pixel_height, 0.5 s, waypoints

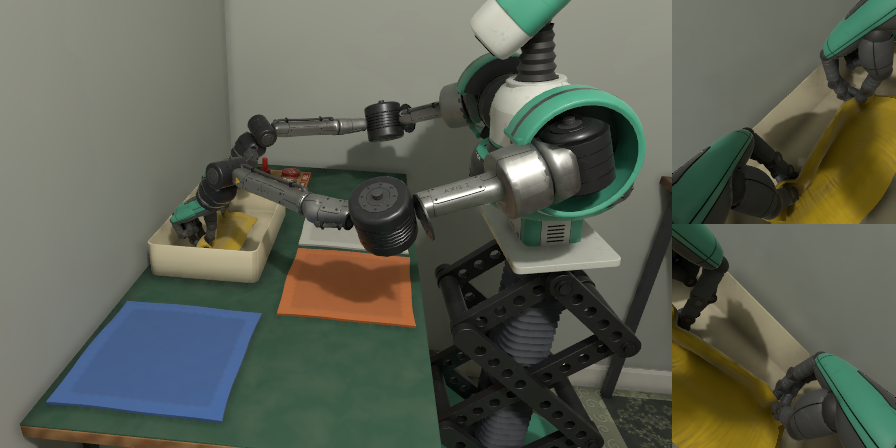R -260 521 1130, 0 100 2, -100 0 -8, 0, tips 18 43 123, 25 58 126, 9 57 125, -10 43 56, -22 42 51. L -265 523 964, 5 99 13, 92 0 -39, 0, tips 15 -34 125, 25 -48 125, 8 -50 125, -10 -43 56, -22 -42 51. Base. Camera 557, 2 44 90, 100 -4 0

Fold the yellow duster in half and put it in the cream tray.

R219208036500500500523t498483501i499509499m497511501r500497508l501497507 L201241034500500500522t500507499i500482501m499483500r500504508l501502505 B500500500
